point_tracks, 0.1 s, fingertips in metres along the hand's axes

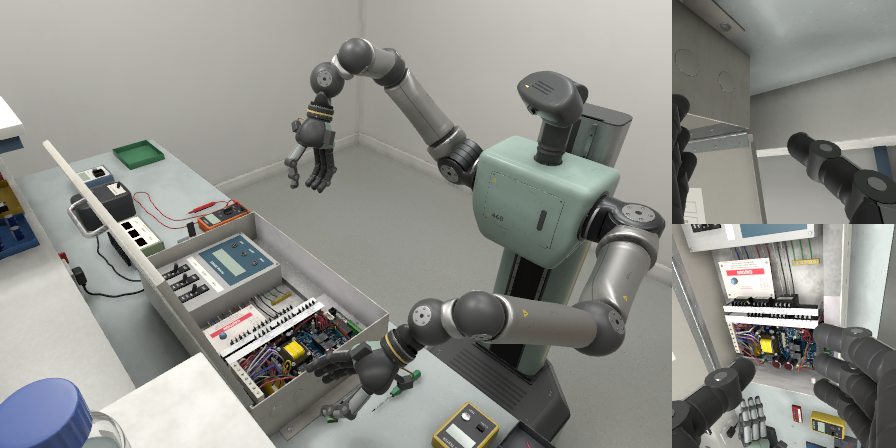R -72 -98 1061, -23 94 25, 72 -1 69, 42, tips 0 -30 145, 23 29 147, 0 29 147, -23 29 147. L -15 311 788, -73 65 21, 17 47 -87, 69, tips 0 12 144, 23 -73 147, 0 -75 146, -23 -73 146. Camera 874, -1 -82 -57
0: (315.4, 130.2, 1.031)
1: (294.0, 180.5, 1.040)
2: (314.4, 181.8, 1.082)
3 thumb: (0.000, -0.030, 0.145)
4 index: (0.023, 0.029, 0.147)
5 middle: (0.000, 0.029, 0.147)
6 ring: (-0.023, 0.029, 0.147)
10: (378.4, 361.7, 0.763)
11: (330.7, 424.1, 0.750)
12: (322.7, 382.2, 0.827)
13 thumb: (0.000, 0.012, 0.144)
14 index: (0.023, -0.073, 0.147)
15 middle: (0.000, -0.075, 0.146)
16 ring: (-0.023, -0.073, 0.146)

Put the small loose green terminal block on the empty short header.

0: (315.2, 130.3, 1.031)
1: (293.8, 180.5, 1.040)
2: (314.3, 181.9, 1.083)
3 thumb: (0.000, -0.031, 0.145)
10: (379.1, 362.7, 0.784)
11: (342.7, 426.3, 0.788)
12: (335.8, 384.7, 0.864)
16 ring: (-0.023, -0.074, 0.146)
